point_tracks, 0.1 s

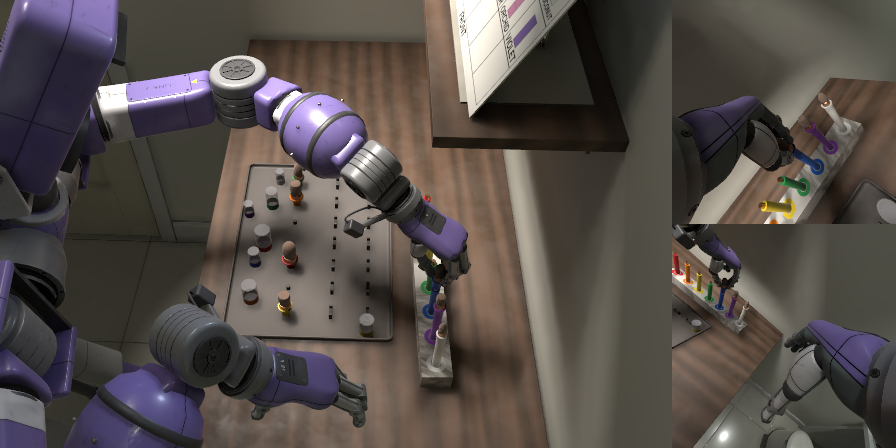R -36 222 849, 1 65 76, 99 -10 8, 96, tips 15 -12 123, 21 106 124, 4 106 125, -13 107 122. L 166 80 1116, 14 61 78, -90 -25 36, 10, tips 14 -32 124, 24 -57 126, 7 -57 125, -10 -43 56. Base. Camera 1055, -1 -64 -77
0: (301.0, 355.5, 0.757)
1: (258.0, 410.8, 0.844)
2: (352.6, 398.9, 0.853)
3: (0.015, -0.012, 0.123)
4: (0.021, 0.106, 0.124)
5: (0.004, 0.106, 0.125)
6: (-0.013, 0.107, 0.122)
10: (436.8, 227.8, 1.022)
11: (429.9, 270.3, 1.122)
12: (447.5, 275.5, 1.111)
13: (0.014, -0.032, 0.124)
14: (0.024, -0.057, 0.126)
15: (0.007, -0.057, 0.125)
16: (-0.010, -0.043, 0.056)
base: (0.000, 0.000, 0.000)

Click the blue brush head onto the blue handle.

0: (301.8, 355.7, 0.758)
1: (258.6, 410.9, 0.845)
2: (353.2, 399.0, 0.854)
10: (436.1, 235.2, 1.036)
11: (431.6, 277.2, 1.134)
12: (443.3, 280.7, 1.127)
13: (0.016, -0.044, 0.120)
14: (0.022, -0.050, 0.123)
15: (0.006, -0.049, 0.122)
16: (-0.010, -0.042, 0.056)
